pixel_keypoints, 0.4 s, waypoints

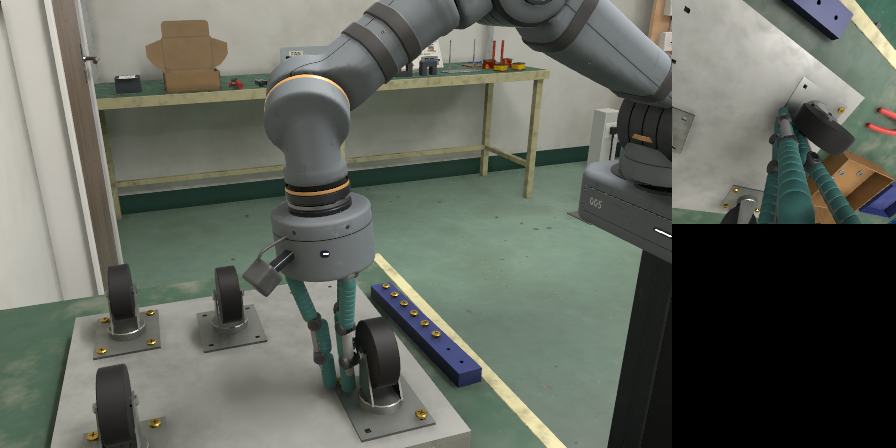R 6 166 651, 11 93 35, 99 -12 0, 11. Base. Camera 1215, -2 -93 -36

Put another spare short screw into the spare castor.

R492577500484725500525719500 B500500500
